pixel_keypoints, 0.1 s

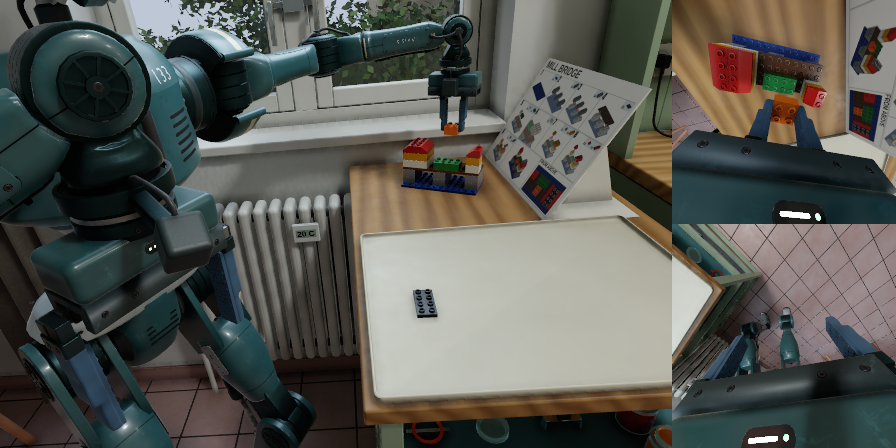R -126 102 342, 9 88 47, -53 44 -72, 110. L 279 -235 1026, 8 88 46, 87 16 -47, 30. Base. Camera 1315, -9 -88 -47

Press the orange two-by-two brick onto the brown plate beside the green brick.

R294491500 L616277531618353538610352524 B500500500
